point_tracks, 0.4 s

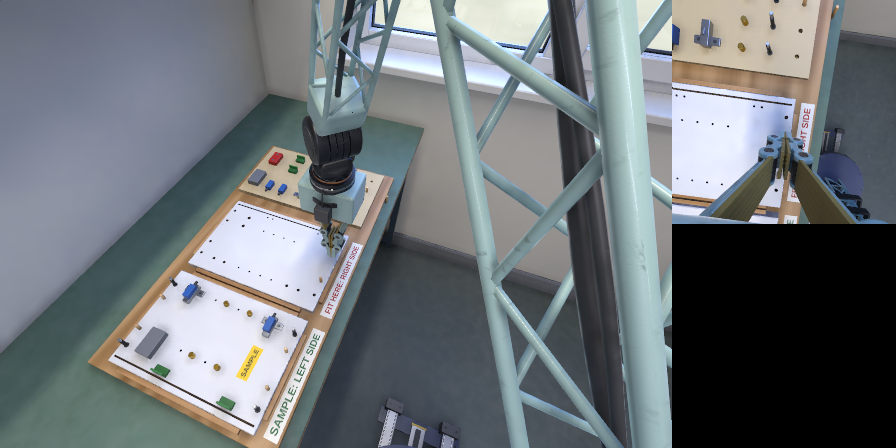R -7 60 824, 0 63 78, 93 29 -24, 0. Camera 750, 0 -63 -77
0: (331.9, 216.3, 0.730)
1: (328.7, 245.4, 0.826)
2: (335.9, 247.8, 0.821)

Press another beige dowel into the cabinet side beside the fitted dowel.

0: (331.8, 219.6, 0.740)
1: (328.6, 248.1, 0.835)
2: (335.8, 250.5, 0.830)
